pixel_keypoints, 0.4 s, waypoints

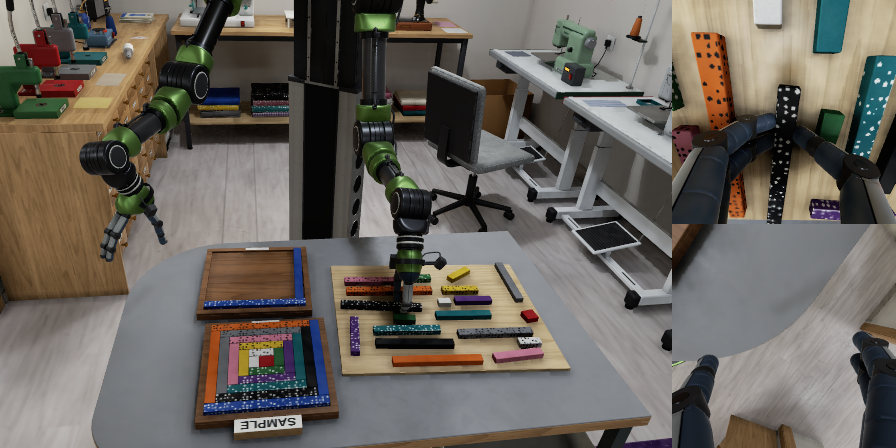R -476 52 1277, -11 93 34, -61 21 -76, 126, tips 0 -75 146, 12 74 147, -12 74 147. L 155 184 1249, -5 85 52, 0 52 -85, 15, tips 0 17 145, 12 -16 147, -12 -16 147. Base. Camera 828, 4 -85 -52

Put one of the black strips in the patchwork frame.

R299460500327520500272543500 L571550497566617502565608492t500491497i500508497m500508497 B500500500
